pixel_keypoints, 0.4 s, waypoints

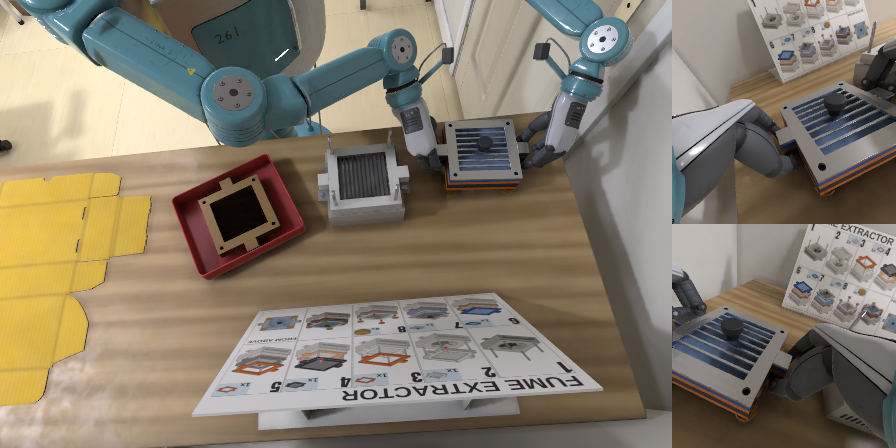R 200 -127 766, 51 36 78, -4 92 -39, 10, tips 15 28 124, 15 62 126, 7 44 67. L 354 -129 753, -36 36 86, 1 -92 39, 10, tips 15 -28 124, 15 -62 125, 6 -44 67. Base. Camera 705, -9 -37 -92

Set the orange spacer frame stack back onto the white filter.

R579349492599393490600406495t501515496i502485495m500500497 L737341492680391490683403495t501487496i502513495m500500497 B500500500
